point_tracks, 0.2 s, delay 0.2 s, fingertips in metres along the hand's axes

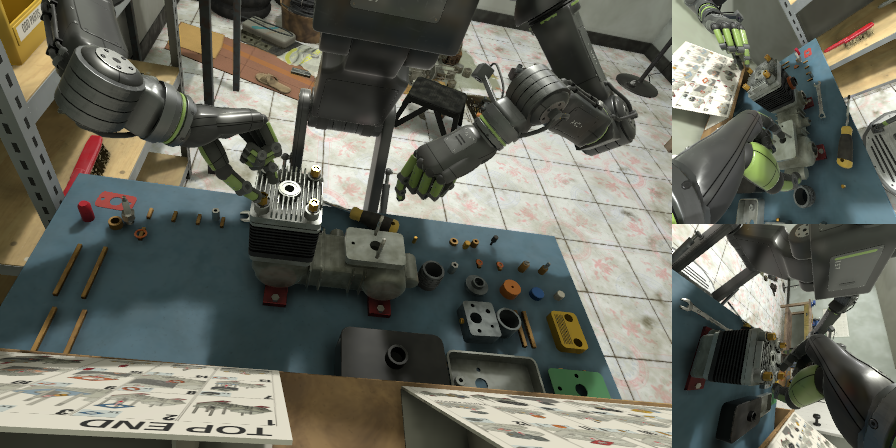R -100 -54 589, 45 75 48, 51 -66 55, 11, tips 15 29 124, 16 66 126, 6 43 74, -10 40 66, -22 39 59. L 143 -53 728, -18 64 74, 94 -12 32, 39, tips 15 -10 124, 15 -84 125, 7 -43 74, -10 -40 66, -21 -39 60. Base. Camera 662, 18 -65 -74
0: (208.6, 104.8, 0.532)
1: (254.3, 190.2, 0.580)
2: (268.1, 176.2, 0.597)
3 thumb: (0.015, 0.029, 0.124)
4 index: (0.016, 0.066, 0.126)
5 middle: (0.006, 0.043, 0.074)
6 ring: (-0.010, 0.040, 0.066)
7 little: (-0.022, 0.039, 0.059)
10: (447.5, 134.2, 0.639)
11: (436.3, 189.7, 0.738)
12: (405.2, 193.0, 0.718)
13 thumb: (0.015, -0.010, 0.124)
14 index: (0.015, -0.084, 0.125)
15 middle: (0.007, -0.043, 0.074)
16 ring: (-0.010, -0.040, 0.066)
17 little: (-0.021, -0.039, 0.060)
base: (0.000, 0.000, 0.000)

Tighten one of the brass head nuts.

0: (208.5, 106.6, 0.533)
1: (254.2, 191.4, 0.582)
2: (267.4, 177.9, 0.599)
4 index: (0.015, 0.065, 0.125)
5 middle: (0.006, 0.044, 0.074)
6 ring: (-0.010, 0.040, 0.065)
10: (447.5, 134.0, 0.639)
11: (436.2, 189.5, 0.738)
12: (405.2, 192.8, 0.718)
13 thumb: (0.015, -0.009, 0.125)
16 ring: (-0.010, -0.040, 0.065)
